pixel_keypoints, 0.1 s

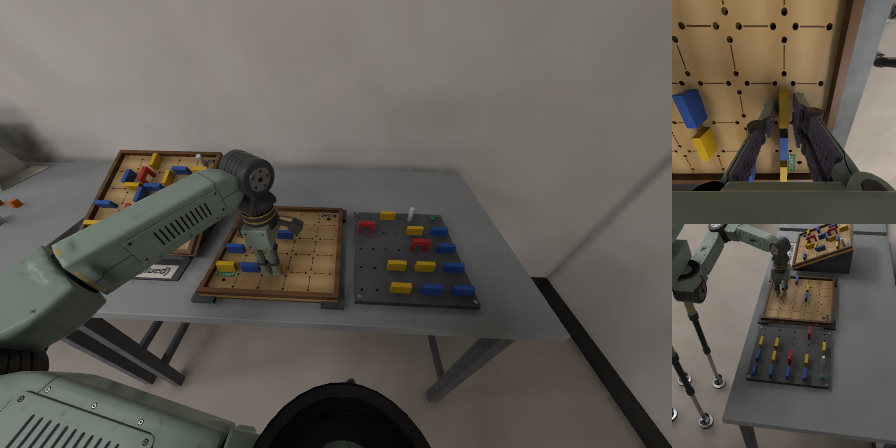R -153 96 563, 0 75 66, -5 66 -75, 22. Base. Camera 495, 0 -74 -67

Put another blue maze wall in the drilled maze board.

R429492466 B500500500
